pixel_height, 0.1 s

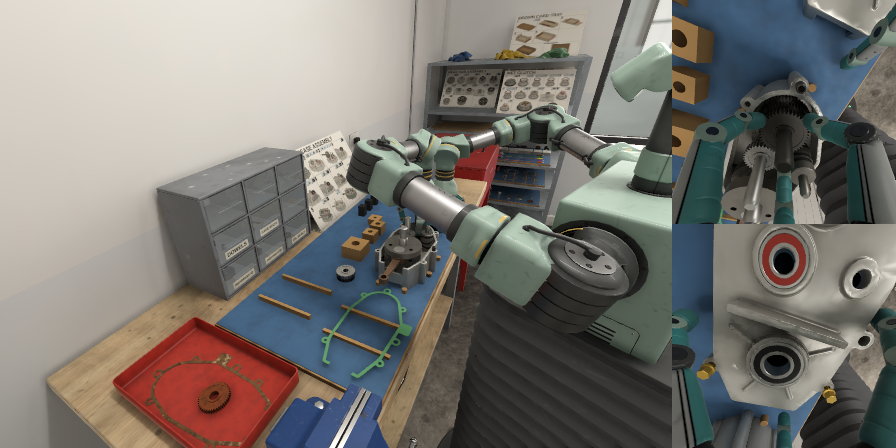R 336 531 996, 1 100 1, 71 0 -71, 142, tips 0 -99 136, 86 49 135, -85 49 136. L 217 470 839, 0 100 0, 93 0 35, 49, tips 0 33 146, 28 -15 146, -28 -16 146. Base. Camera 567, -3 47 88, 100 6 0

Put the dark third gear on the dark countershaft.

R439217036i500500500m500500500 L416225098500500500485t500497499i497502499m503502499 B500500500
